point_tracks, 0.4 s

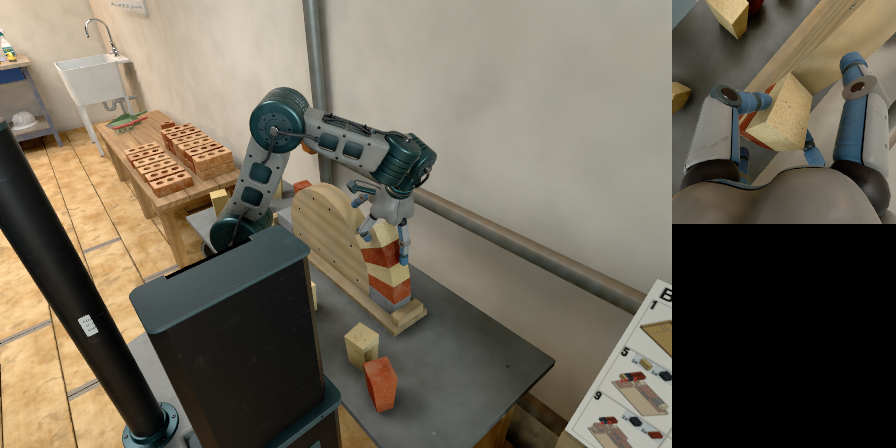R 107 17 1008, -17 58 80, 80 -39 46, 51, tips 0 -34 156, 97 0 156, 0 36 157, -98 0 156. Base. Camera 821, -7 -83 -56
0: (391.5, 199.9, 0.912)
1: (367.0, 235.5, 0.992)
2: (388.3, 224.2, 1.024)
3: (0.000, -0.034, 0.156)
4: (0.097, 0.000, 0.156)
5: (0.000, 0.036, 0.157)
6: (-0.098, 0.000, 0.156)
base: (0.000, 0.000, 0.000)

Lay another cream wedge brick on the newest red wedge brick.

0: (396.0, 201.8, 0.899)
1: (370.7, 238.4, 0.978)
2: (394.2, 226.6, 1.010)
3: (0.000, -0.037, 0.156)
5: (0.000, 0.039, 0.157)
